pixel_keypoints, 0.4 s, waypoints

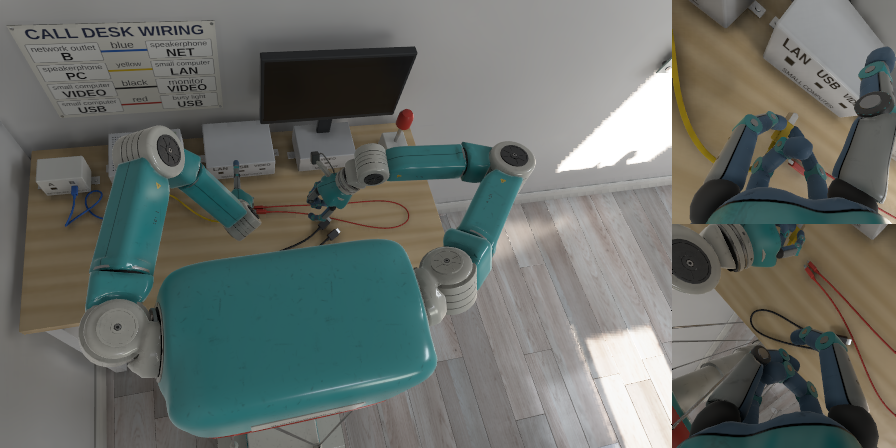R -58 -40 1129, -62 39 68, 78 18 61, 0, tips 0 12 105, 19 0 124, 0 -15 79, -19 0 124. L -274 -75 1274, -27 -33 91, 10 -95 -31, 62, tips 0 93 111, 5 0 120, 0 17 79, -15 0 123. Base. Camera 1196, 15 -44 -89

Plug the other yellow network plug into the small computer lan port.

R506441502t500504496i500500500m500498500r500500500 L401498487403449483396486484t500499500i484500489m500500500r521500488 B500500500
